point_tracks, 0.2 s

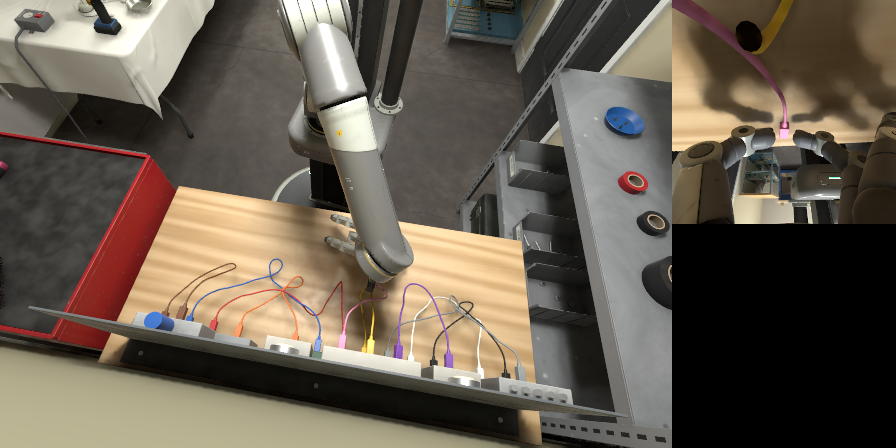R 109 50 874, 8 -1 100, -95 -29 7, 21, tips 0 -23 158, 30 124 158, 0 21 160, -30 125 156. Base. Camera 1666, 3 -46 -89
0: (378.9, 245.4, 0.755)
1: (383.9, 244.2, 0.873)
2: (369.1, 239.6, 0.876)
3: (0.000, -0.023, 0.158)
4: (0.030, 0.124, 0.158)
5: (0.000, 0.021, 0.160)
6: (-0.030, 0.125, 0.156)
base: (0.000, 0.000, 0.000)

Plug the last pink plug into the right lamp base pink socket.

0: (378.9, 246.5, 0.765)
1: (382.9, 244.2, 0.884)
2: (368.0, 240.2, 0.886)
4: (0.030, 0.125, 0.156)
